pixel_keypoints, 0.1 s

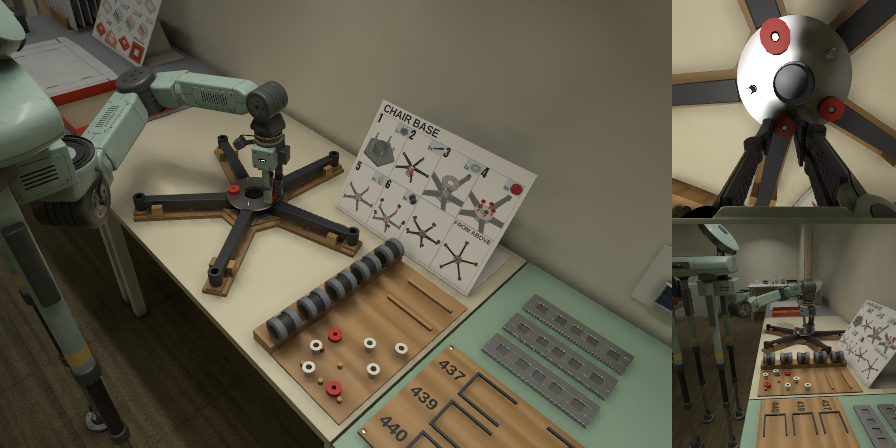R -161 -79 1217, -5 75 66, 26 -63 74, 26. Base. Camera 828, 6 -75 -66

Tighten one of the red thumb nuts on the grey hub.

R433389499431456502437443496 B500500500
